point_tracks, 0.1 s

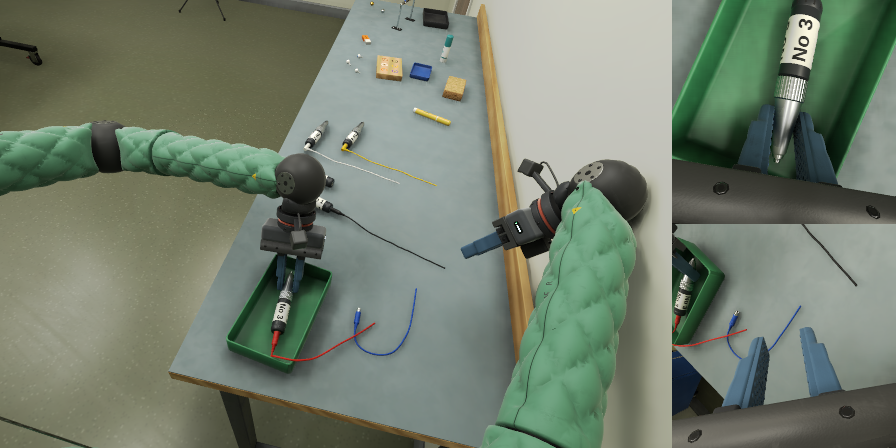R 237 43 673, -59 41 70, 74 -9 67, 28. L -90 114 758, -14 92 37, -99 -16 2, 19. Camera 663, 9 -67 -73
0: (541.7, 219.2, 0.589)
1: (467.1, 250.2, 0.657)
2: (481.4, 246.4, 0.689)
10: (294.1, 225.3, 0.713)
11: (277.7, 281.2, 0.758)
12: (297.8, 284.4, 0.757)

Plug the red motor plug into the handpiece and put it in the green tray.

0: (551.1, 222.6, 0.580)
1: (474.4, 252.9, 0.649)
2: (488.8, 249.0, 0.681)
10: (294.6, 225.2, 0.713)
11: (283.0, 282.0, 0.757)
12: (293.3, 283.7, 0.756)
